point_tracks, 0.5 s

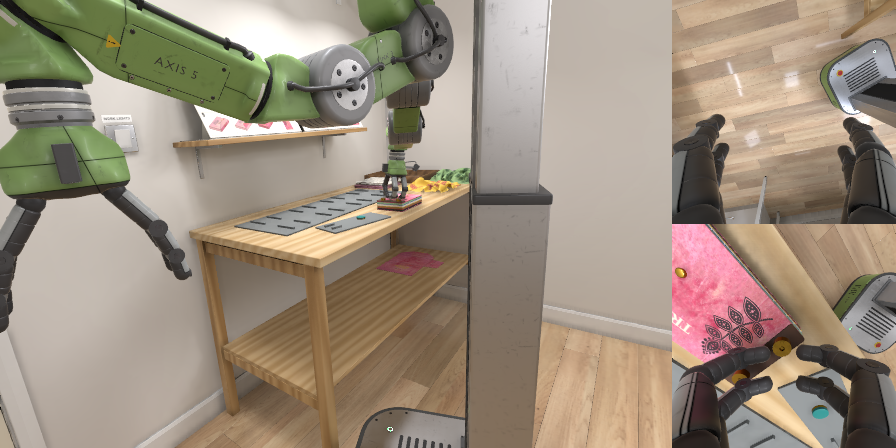R 221 -94 1382, -4 97 23, 20 23 -95, 25, tips 18 -21 131, 18 20 131, -18 20 131, -18 -20 131. L -233 59 354, 7 96 25, 79 -21 57, 126, tips 18 74 147, 18 -74 147, -18 -74 147, -18 74 147. Base. Camera 324, -7 -96 -25
0: (395.1, 166.6, 1.355)
1: (390.7, 197.4, 1.403)
2: (394.9, 199.3, 1.361)
3: (0.018, -0.021, 0.131)
4: (0.018, 0.020, 0.131)
5: (-0.018, 0.020, 0.131)
6: (-0.018, -0.020, 0.131)
10: (64.3, 159.4, 0.323)
11: (174.9, 262.9, 0.395)
12: (-2.5, 309.3, 0.312)
13: (0.018, 0.074, 0.147)
14: (0.018, -0.074, 0.147)
15: (-0.018, -0.074, 0.147)
16: (-0.018, 0.074, 0.147)
base: (0.000, 0.000, 0.000)

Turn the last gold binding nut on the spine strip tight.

0: (395.2, 169.1, 1.357)
1: (390.9, 199.7, 1.405)
2: (395.0, 201.7, 1.363)
6: (-0.018, -0.021, 0.131)
